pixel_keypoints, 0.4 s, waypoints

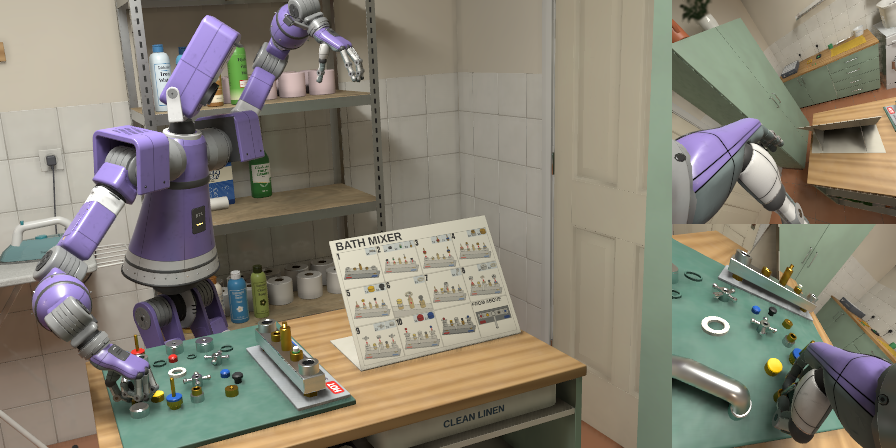R -410 368 1474, 6 97 24, 99 -4 -11, 3, tips 18 33 107, 19 58 108, 7 44 71, -10 41 63. L 3 -399 1973, 6 97 24, -83 -8 55, 96, tips 15 12 123, 21 -106 124, 4 -106 125, -13 -107 122. Base. Camera 704, -7 -97 -24

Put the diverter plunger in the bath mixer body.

R292685500296766499303766500t500506497i501493497m500500496r500500496 L497214500 B500500500
